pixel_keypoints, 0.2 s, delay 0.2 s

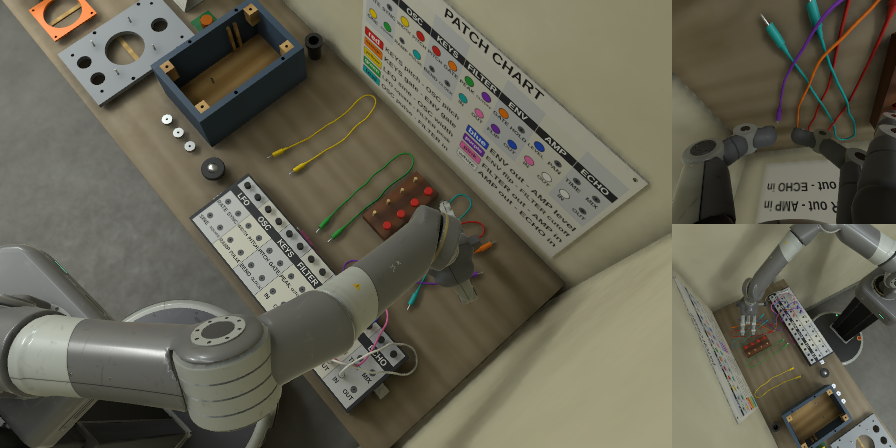R 241 86 1130, 34 23 91, -34 -87 35, 16, tips 0 -21 158, 30 123 158, 0 19 160, -30 125 157. Base. Camera 1184, -2 -32 -95

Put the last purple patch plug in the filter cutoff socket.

R616561522629578523625556518t500500500i500502498m500500500r500500500 B500500500
